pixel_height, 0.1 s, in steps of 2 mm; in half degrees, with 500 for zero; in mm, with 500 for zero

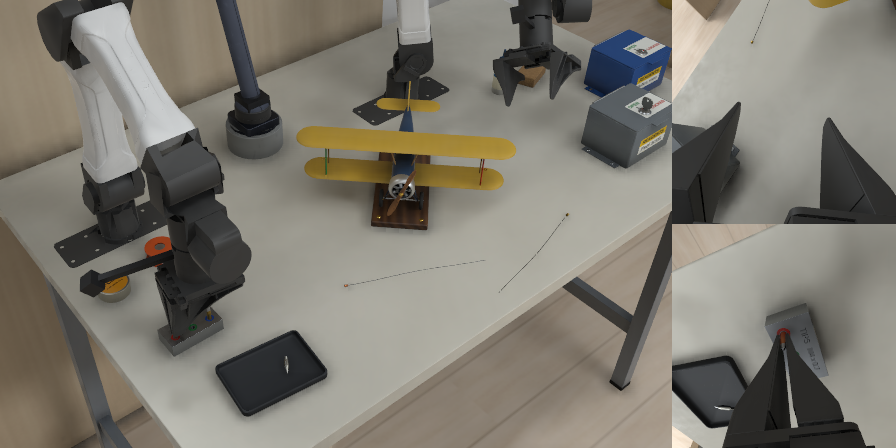R -214 829 728, 0 100 0, -50 0 86, 5. L 328 757 1185, 1 68 -74, -83 42 37, 75. Camera 1665, 0 66 75, 100 0 0

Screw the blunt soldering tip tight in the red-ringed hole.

R176328418499544501499 L528095454
